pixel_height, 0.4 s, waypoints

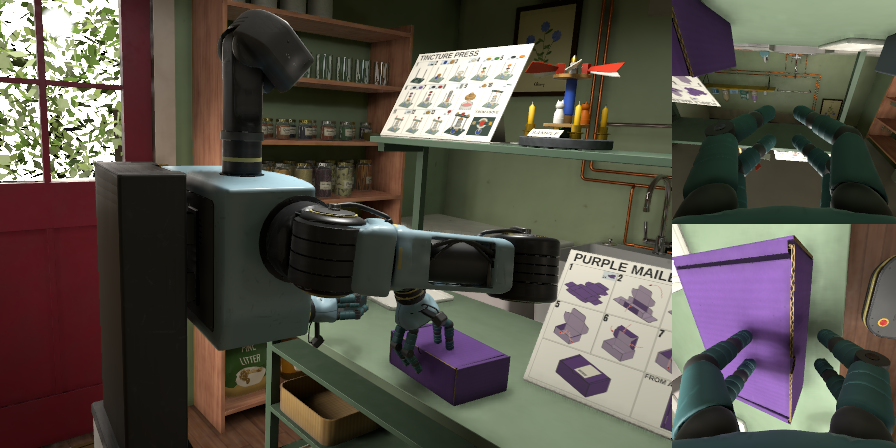R 205 448 1033, 34 92 20, -80 39 -46, 67, tips 18 -41 132, 19 43 131, -19 43 131, -19 -41 131. L 69 396 1193, 83 -2 56, -56 4 83, 17, tips 19 17 131, 19 -17 131, -19 -17 131, -19 17 131. Base. Camera 518, 1 18 98, 100 -4 0

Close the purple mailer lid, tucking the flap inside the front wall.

R428343086498500504501t500499500i500500500m500500500r500500500 L357298123500500500501t500501500i500500500m500499500r500500500 B500500500
